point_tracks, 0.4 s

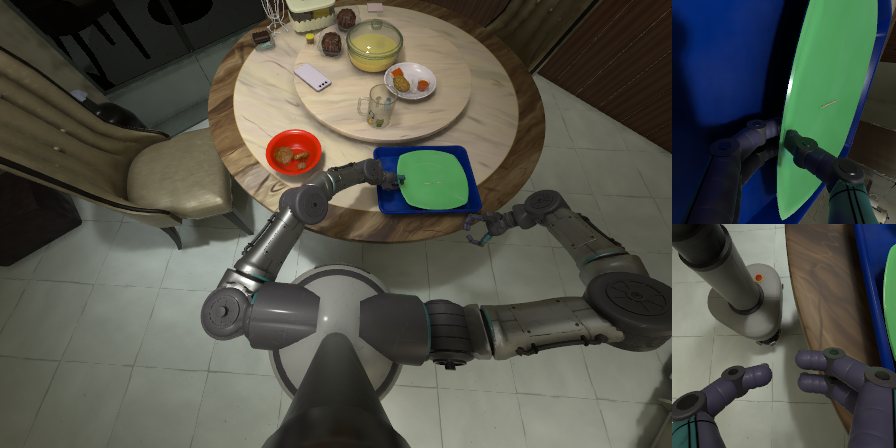R 345 25 598, -58 34 75, -1 -92 40, 13, tips 0 -12 84, 8 12 85, -8 12 84. L 210 -131 727, 77 8 64, 62 -37 -70, 0, tips 0 4 94, 8 -4 96, -8 -4 96. Camera 1417, 0 -36 -93
0: (517.1, 216.5, 0.509)
1: (465.6, 238.4, 0.592)
2: (462.6, 226.8, 0.605)
3: (0.000, -0.012, 0.084)
4: (0.008, 0.012, 0.085)
5: (-0.008, 0.012, 0.084)
10: (375.6, 174.7, 0.651)
11: (402.2, 181.1, 0.720)
12: (397.2, 184.1, 0.734)
13: (0.000, 0.004, 0.094)
14: (0.008, -0.004, 0.096)
15: (-0.008, -0.004, 0.096)

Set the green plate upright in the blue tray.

0: (517.1, 216.5, 0.509)
1: (465.6, 238.4, 0.592)
2: (462.5, 226.7, 0.605)
4: (0.008, 0.012, 0.084)
10: (377.5, 174.1, 0.649)
11: (402.2, 181.7, 0.724)
12: (397.0, 184.6, 0.737)
13: (0.000, 0.006, 0.095)
14: (0.008, -0.006, 0.096)
15: (-0.008, -0.005, 0.096)
